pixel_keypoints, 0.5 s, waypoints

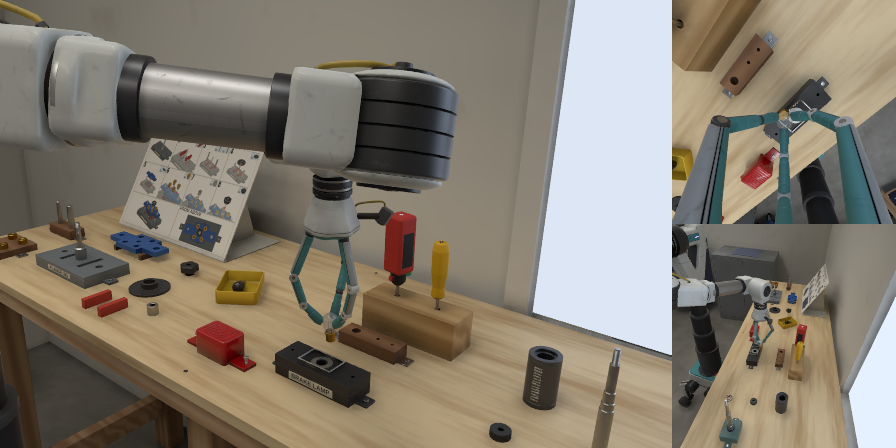R -10 149 1006, -2 95 32, -42 28 -86, 19, tips 0 -15 198, 15 9 199, -13 8 198. Base. Camera 567, 2 -95 -32

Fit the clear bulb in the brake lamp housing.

R486555479486655475484666485t500511497i483488493m515492495 B500500500
